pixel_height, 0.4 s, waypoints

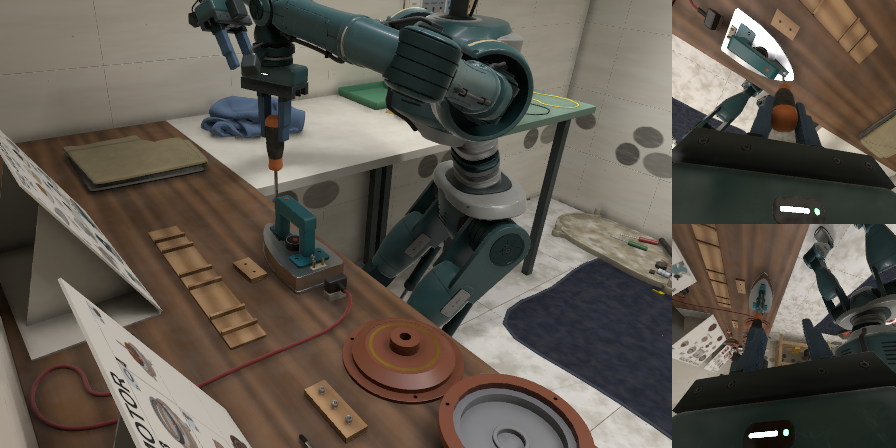R -177 242 1111, 41 83 -38, 46 17 87, 50. L -95 322 929, 0 100 0, -84 0 54, 28. Base. Camera 558, 2 48 88, 100 -4 0

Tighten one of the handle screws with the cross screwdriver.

R242061315 L274132234500466501480 B500500500
